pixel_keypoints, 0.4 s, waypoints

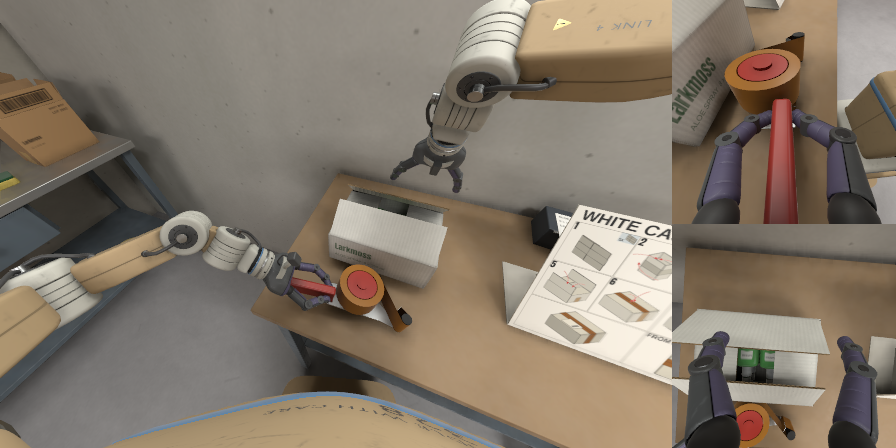R 213 -101 537, 14 29 95, 94 25 -22, 126, tips 0 -73 146, 0 73 147. L -24 159 522, 80 48 37, -13 74 -66, 15, tips 0 15 145, 0 -17 146. Base. Head 4 48. Camera 562, 0 -66 -75

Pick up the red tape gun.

R602390500559426498618444500i500500499 L439552430488594444489581429t500477488i500536479 B500501500
